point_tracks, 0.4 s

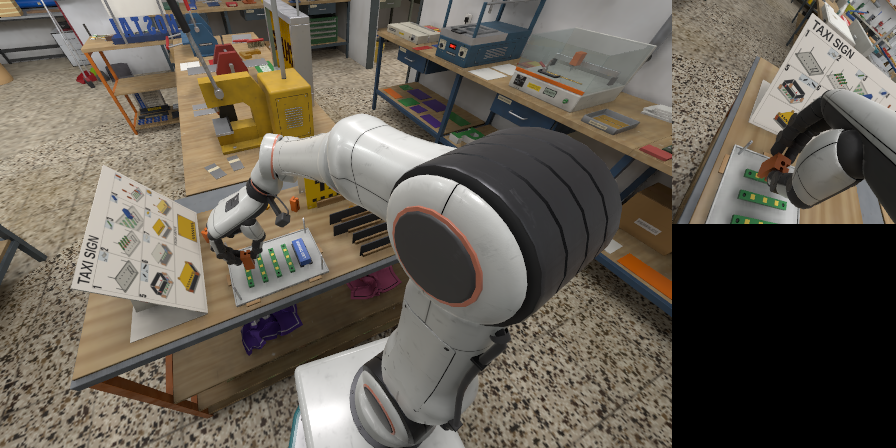R -233 79 662, -1 66 75, -98 16 -15, 19, tips 21 46 176, 34 86 178, 9 87 177, -14 61 79, -31 60 72. Base. Head -17 48. Camera 712, 0 -66 -75
0: (230.3, 222.7, 0.572)
1: (252.1, 252.2, 0.665)
2: (236.4, 254.9, 0.659)
3: (0.021, 0.046, 0.176)
4: (0.034, 0.086, 0.178)
5: (0.009, 0.087, 0.177)
6: (-0.014, 0.061, 0.079)
7: (-0.031, 0.060, 0.072)
base: (0.000, 0.000, 0.000)
head: (-0.294, 0.846)

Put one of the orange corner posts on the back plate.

0: (208.0, 242.6, 0.547)
1: (230.2, 270.9, 0.639)
2: (220.0, 274.2, 0.633)
3: (0.022, 0.056, 0.174)
4: (0.033, 0.081, 0.176)
5: (0.009, 0.081, 0.175)
